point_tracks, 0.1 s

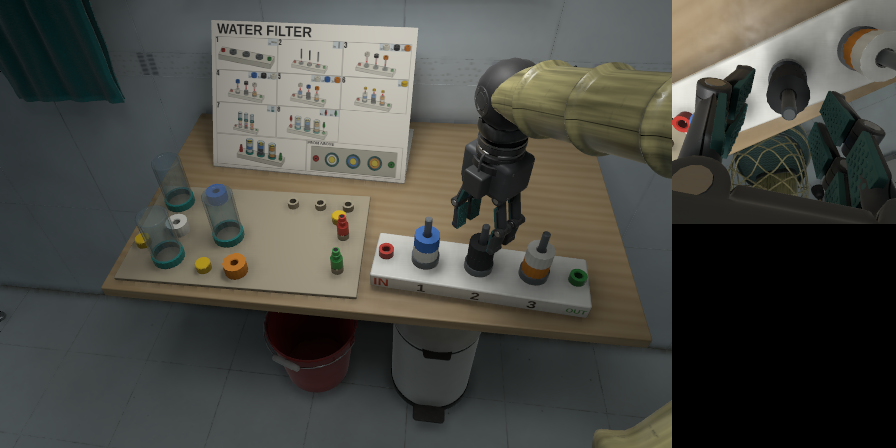R 228 2 802, 5 70 72, 60 55 -58, 58. Base. Camera 722, -6 -70 -72
0: (495.9, 164.1, 0.716)
1: (464.0, 210.9, 0.825)
2: (502.7, 239.1, 0.779)
base: (0.000, 0.000, 0.000)

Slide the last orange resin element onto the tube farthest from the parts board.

0: (478.7, 144.3, 0.695)
1: (448.5, 194.9, 0.804)
2: (487.0, 223.2, 0.758)
